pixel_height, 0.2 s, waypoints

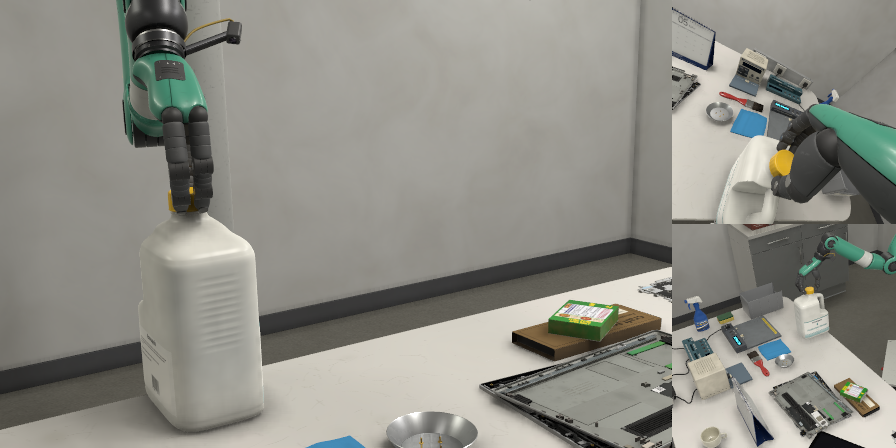R -183 190 1017, 0 100 0, 21 0 -98, 41, tips 21 25 153, 34 86 155, 9 88 155. Camera 461, -1 23 97, 100 4 0

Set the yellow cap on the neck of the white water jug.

R188191272500500500504t500497500i500502500m500502500
